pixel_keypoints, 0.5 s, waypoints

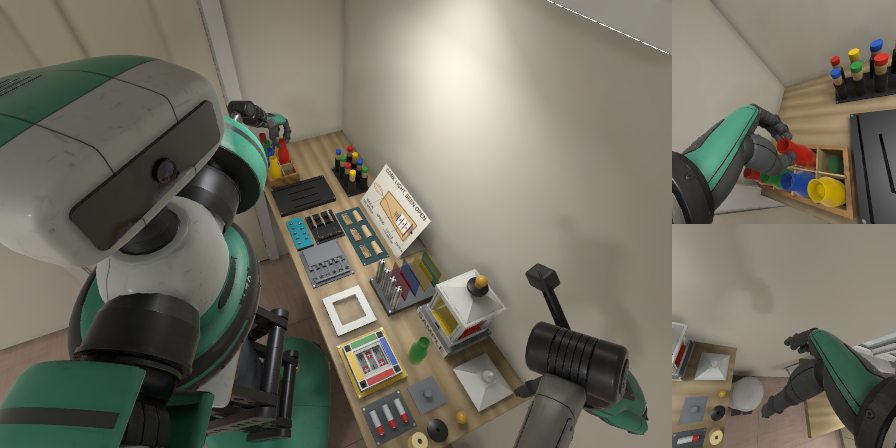R 323 237 465, -1 62 78, 100 3 -1, 96, tips 15 -12 123, 21 106 124, 4 106 125, -13 107 122, -28 104 102. L -194 -294 1191, 8 58 81, -59 68 -43, 18, tips 15 -30 124, 23 -62 125, 6 -63 125, -10 -43 55, -22 -42 50. Base. Camera 894, 1 -62 -78

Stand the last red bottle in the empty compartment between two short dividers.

R786714500 L439345518444389519449382515t500501500i500499500m500499500r500500500l500500500 B500500500
